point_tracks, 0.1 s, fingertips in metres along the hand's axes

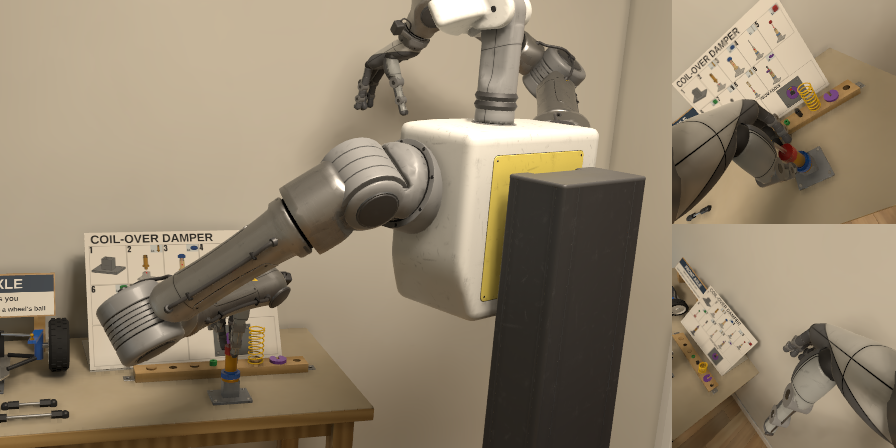R 93 -245 1868, -6 98 21, -65 -20 74, 104, tips 9 -10 133, 25 112 135, 7 113 135, -11 113 131. L -206 241 1773, -5 98 21, 38 21 -90, 31, tips 15 -27 134, 26 -75 135, 6 -74 135, -11 -43 71. Base. Camera 734, 6 -98 -21
0: (383.8, 46.6, 1.843)
1: (400.4, 108.3, 1.822)
2: (359.7, 102.2, 1.913)
3 thumb: (0.009, -0.010, 0.133)
4 index: (0.025, 0.112, 0.135)
5 middle: (0.007, 0.113, 0.135)
6 ring: (-0.011, 0.113, 0.131)
10: (232.5, 286.3, 1.748)
11: (234.4, 349.1, 1.751)
12: (227.4, 340.5, 1.796)
13 thumb: (0.015, -0.027, 0.134)
14 index: (0.026, -0.075, 0.135)
15 middle: (0.006, -0.074, 0.135)
16 ring: (-0.011, -0.043, 0.071)
base: (0.000, 0.000, 0.000)

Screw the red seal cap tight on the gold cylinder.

0: (383.9, 46.8, 1.844)
1: (400.5, 108.5, 1.823)
2: (359.8, 102.4, 1.914)
10: (233.3, 286.2, 1.749)
11: (240.1, 348.0, 1.759)
12: (222.3, 341.2, 1.790)
14 index: (0.025, -0.074, 0.135)
16 ring: (-0.011, -0.044, 0.071)
